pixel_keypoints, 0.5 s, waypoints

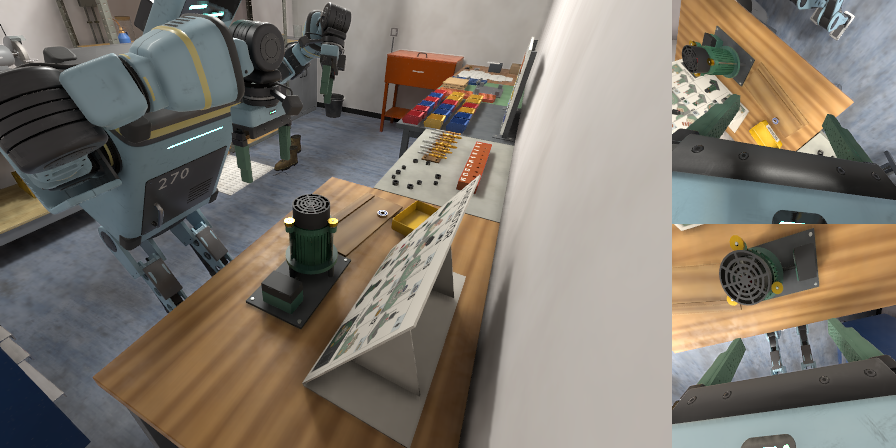R -137 -120 645, -4 81 58, -47 50 -73, 110. L -31 -386 966, -15 98 16, 5 -15 99, 110. Base. Camera 579, 4 -81 -58

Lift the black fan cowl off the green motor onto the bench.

R425317500450393500409428500 L506271525497339508494317507 B500500500
